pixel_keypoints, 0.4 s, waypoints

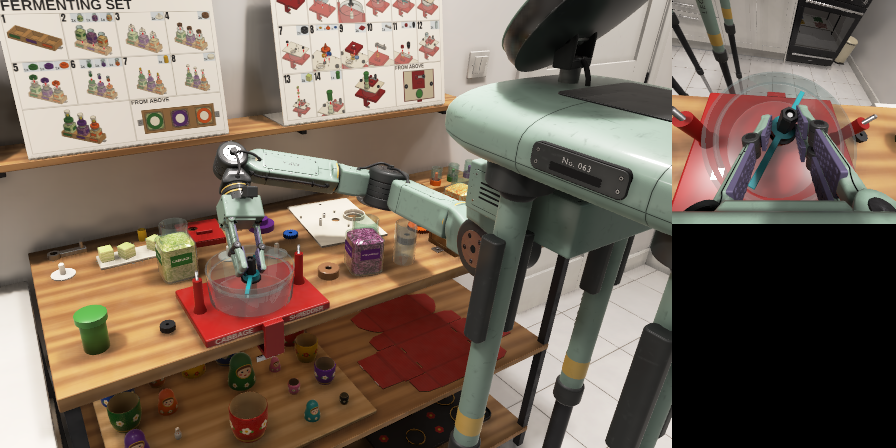R -170 80 1065, 25 88 -41, -87 1 -50, 30. Base. Camera 632, 3 -90 -44

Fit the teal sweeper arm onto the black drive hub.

R404480500429557503400559497 B500500500
